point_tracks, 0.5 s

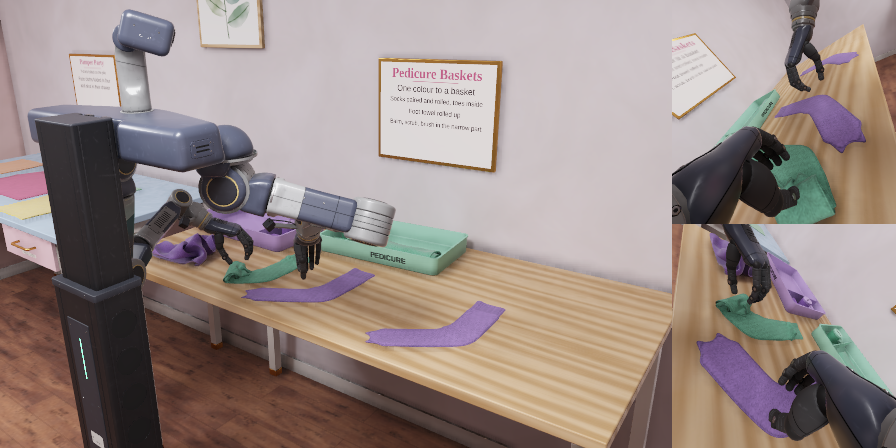R -92 129 1685, 2 94 33, -13 -32 94, 35, tips 15 22 124, 21 72 125, 4 71 125, -12 71 121, -28 74 109. L -294 101 1831, 30 91 28, -96 28 8, 38, tips 15 -21 124, 21 -73 126, 4 -74 126, -13 -74 122, -28 -76 109. Base. Camera 751, -2 -95 -32
0: (300.1, 228.8, 1.646)
1: (302.4, 273.7, 1.659)
2: (300.9, 265.9, 1.711)
3: (0.015, 0.022, 0.124)
4: (0.021, 0.072, 0.125)
5: (0.004, 0.071, 0.125)
6: (-0.012, 0.071, 0.121)
7: (-0.028, 0.074, 0.109)
10: (223.0, 220.2, 1.798)
11: (227.8, 259.4, 1.834)
12: (246.0, 254.0, 1.829)
13: (0.015, -0.021, 0.124)
14: (0.021, -0.073, 0.126)
15: (0.004, -0.074, 0.126)
16: (-0.013, -0.074, 0.122)
17: (-0.028, -0.076, 0.109)
base: (0.000, 0.000, 0.000)

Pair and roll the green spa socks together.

4: (0.021, 0.073, 0.124)
5: (0.004, 0.072, 0.125)
10: (211.2, 228.3, 1.807)
11: (217.9, 267.0, 1.843)
12: (235.6, 261.1, 1.837)
13: (0.015, -0.020, 0.124)
